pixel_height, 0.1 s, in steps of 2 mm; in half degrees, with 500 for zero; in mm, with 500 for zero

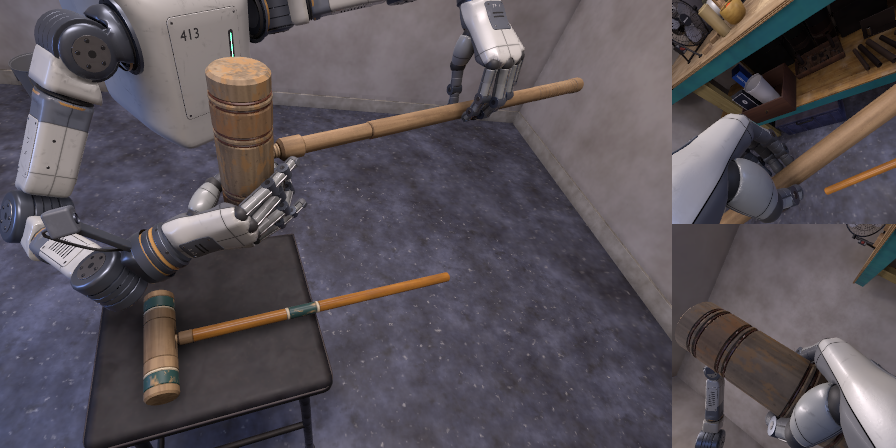R -63 279 349, 38 -32 87, 86 -23 -46, 36, tips 15 27 123, 21 96 127, 3 60 125, -12 74 122, -28 103 103. L 226 249 496, 1 100 -1, -45 1 89, 21, tips 16 -29 125, 21 -65 125, 4 -65 126, -12 -63 121, -28 -61 109. Camera 1245, 9 73 68, 99 -12 0

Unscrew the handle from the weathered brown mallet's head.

R256162484500501498485t499517496i501491502m501490496r500500500l500500500 L465106498518498509485t501468487i500518494m500509497r501503500l500499500
